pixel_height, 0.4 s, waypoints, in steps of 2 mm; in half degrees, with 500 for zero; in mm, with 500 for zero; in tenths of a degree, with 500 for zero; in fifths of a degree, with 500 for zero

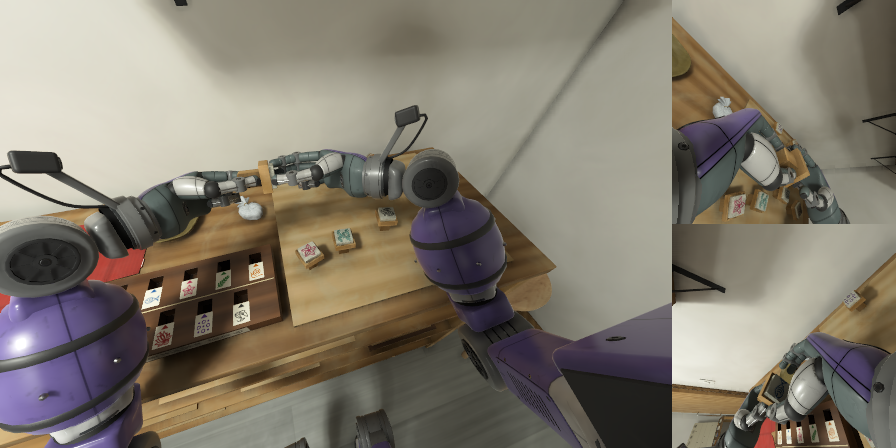R -88 219 288, -96 0 -29, -27 38 89, 57, tips 15 11 124, 24 83 125, 7 83 126, -10 40 66. L -130 219 274, 95 2 31, 29 -42 -86, 9, tips 15 -29 124, 16 -60 125, 7 -45 63, -10 -42 56. Base. Head -16 50. Camera 1230, 0 77 64, 100 0 0

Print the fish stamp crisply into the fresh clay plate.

R295169505501499500502t500499500i500501500m500501500r500500500 L250178505500500500491t501485496i503517493m500500500r500501501 B500500500
